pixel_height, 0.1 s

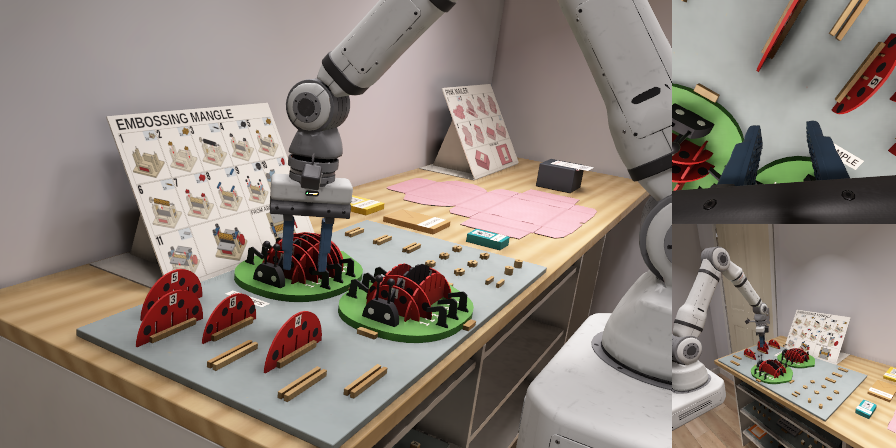R -12 345 969, 0 100 0, -100 0 -9, 39. Base. Camera 459, 3 28 96, 100 -10 0

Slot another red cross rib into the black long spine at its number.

R271263112500529500500 B500500500
